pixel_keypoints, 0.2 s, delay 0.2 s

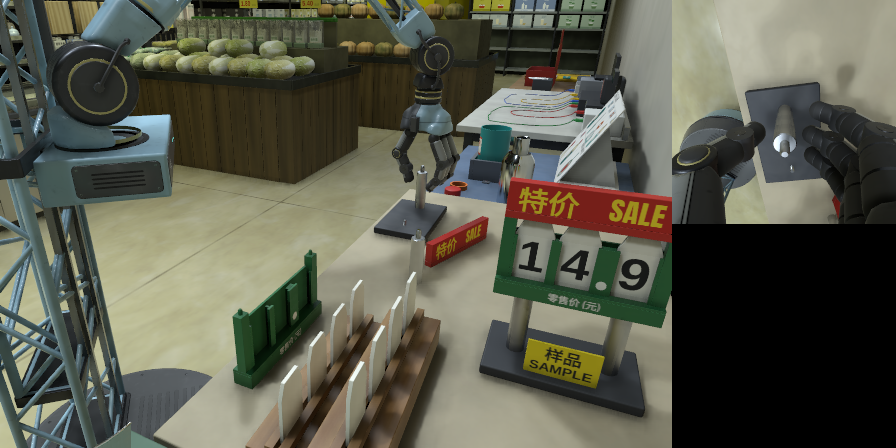R 207 -115 1175, -1 91 40, 81 24 -53, 42, tips 0 -34 176, 30 37 178, 0 32 178, -30 37 178. Camera 466, 0 -92 -40

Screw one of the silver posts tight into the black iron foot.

R588353499571428480598425519t500499500i500496500m500500500r500495500
